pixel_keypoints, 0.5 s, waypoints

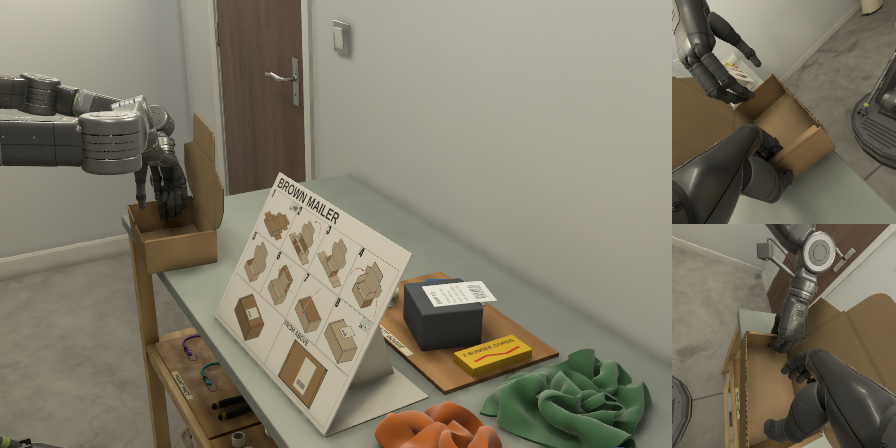R -400 -54 1709, -5 96 28, 24 -26 94, 68, tips 15 5 124, 21 89 126, 4 89 125, -12 89 122, -27 88 109. L -409 -25 1881, 1 92 39, -32 -37 87, 3, tips 15 -40 122, 20 -58 125, 3 -58 124, -12 -58 121, -26 -57 109. Base. Camera 1571, -1 -92 -39

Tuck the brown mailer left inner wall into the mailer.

R302374508287461518319445512t500501500i500501500m500501500r500500500l500500500 L324413500328481499329485502t503474487i499518493m501508496r500501499l499500500 B500500500
